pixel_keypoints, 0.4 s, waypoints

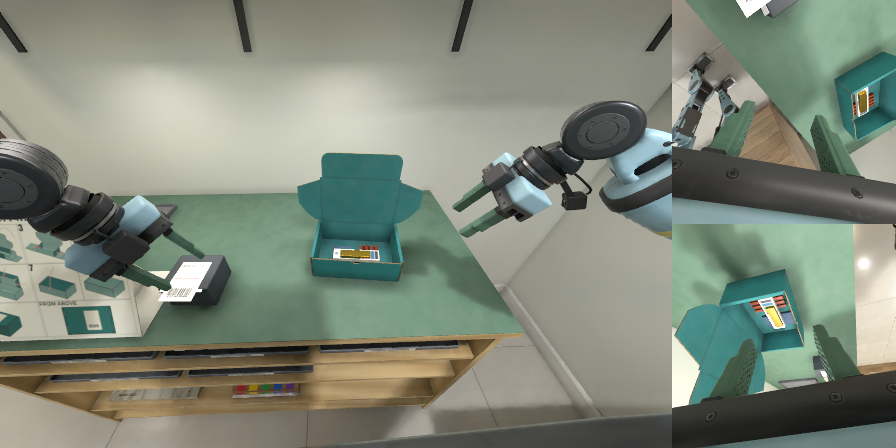R 255 -12 446, -45 54 71, -16 73 -66, 60. L -271 75 389, 33 60 73, 63 -72 30, 60. Base. Head -4 40. Camera 1419, 0 -77 -64

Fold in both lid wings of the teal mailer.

R658421729608453684606481704 L344452760405486709385533685 E499500
